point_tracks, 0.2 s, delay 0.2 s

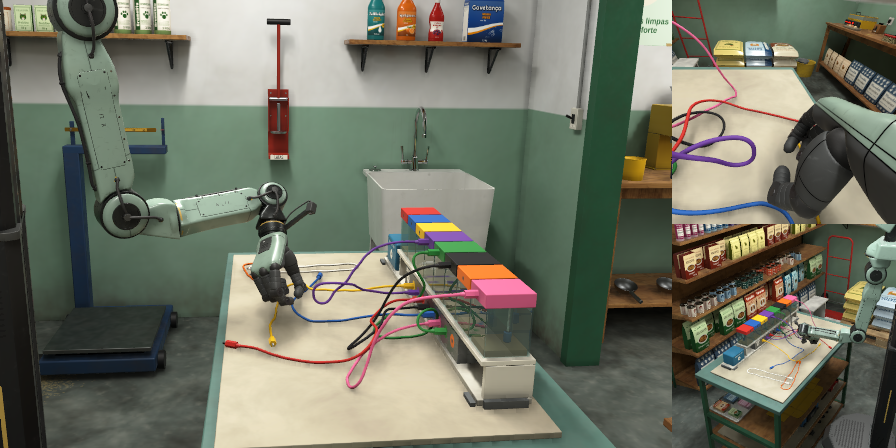R -90 173 1468, 42 90 4, -39 23 -89, 11, tips 22 35 129, 23 78 131, 8 53 89, -14 48 79. Base. Camera 595, 2 -97 -24
0: (270.8, 252.3, 1.463)
1: (297.4, 299.1, 1.482)
2: (291.0, 303.9, 1.454)
3: (0.022, 0.035, 0.129)
4: (0.023, 0.078, 0.131)
5: (0.008, 0.053, 0.089)
6: (-0.014, 0.048, 0.079)
base: (0.000, 0.000, 0.000)

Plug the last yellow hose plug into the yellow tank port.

0: (248.7, 267.5, 1.437)
1: (273.5, 317.7, 1.442)
2: (264.6, 321.6, 1.415)
3: (0.022, 0.034, 0.129)
5: (0.008, 0.053, 0.088)
